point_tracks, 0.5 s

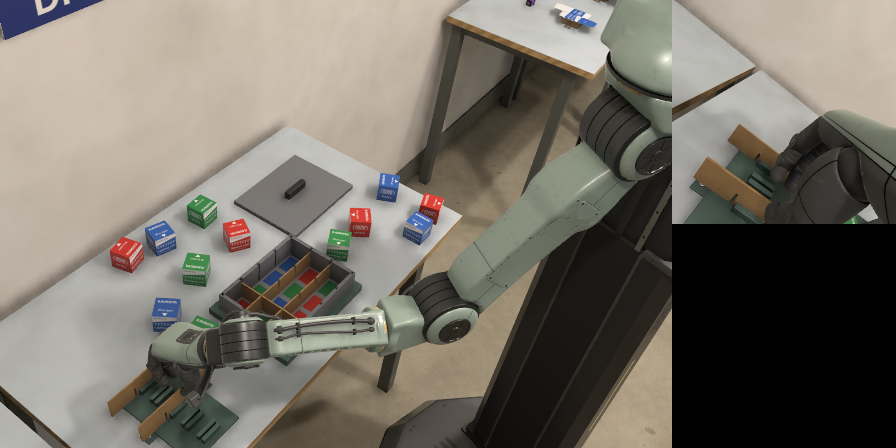R -287 284 1274, -16 68 72, -80 -51 31, 22, tips 19 35 149, 31 76 150, 8 77 149, -13 48 80. Base. Camera 1189, 9 -72 -69
0: (175.2, 344.0, 1.188)
1: (184.2, 388.0, 1.267)
2: (166.9, 374.4, 1.280)
3: (0.019, 0.035, 0.149)
4: (0.031, 0.076, 0.150)
5: (0.008, 0.077, 0.149)
6: (-0.013, 0.048, 0.080)
base: (0.000, 0.000, 0.000)

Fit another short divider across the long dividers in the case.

0: (172.6, 350.6, 1.190)
1: (181.4, 394.1, 1.270)
2: (164.3, 380.3, 1.283)
4: (0.031, 0.077, 0.150)
5: (0.008, 0.078, 0.149)
6: (-0.013, 0.049, 0.079)
